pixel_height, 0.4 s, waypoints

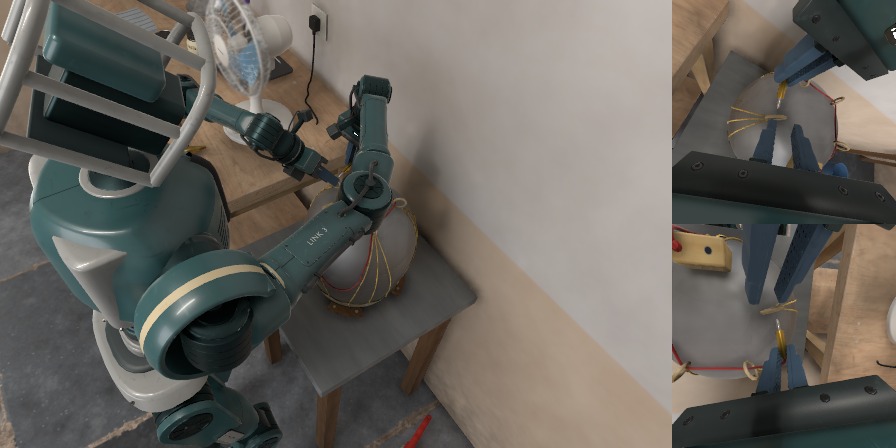R 73 788 840, -13 99 6, -75 -14 65, 10. L 18 787 781, 64 75 15, 59 -36 -72, 22. Base. Camera 1118, 3 77 63, 100 -4 0

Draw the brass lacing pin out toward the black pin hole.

R351161327498490498490 L327182319498488499500 B500500500
